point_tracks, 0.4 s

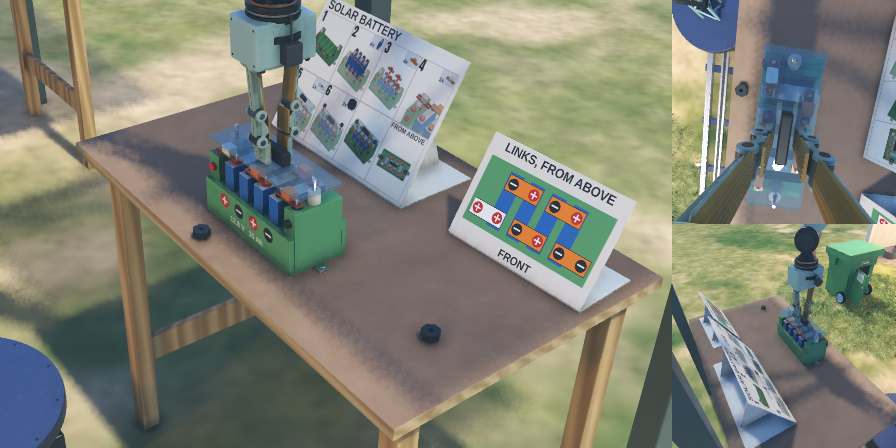R -107 -136 1674, -3 84 54, 79 -32 53, 32. Base. Camera 1787, 3 -83 -55
0: (272.6, 80.3, 1.608)
1: (260.6, 148.3, 1.660)
2: (285.1, 140.2, 1.687)
base: (0.000, 0.000, 0.000)

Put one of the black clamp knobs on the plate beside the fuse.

0: (272.4, 78.3, 1.606)
1: (259.2, 146.9, 1.656)
2: (285.9, 138.1, 1.686)
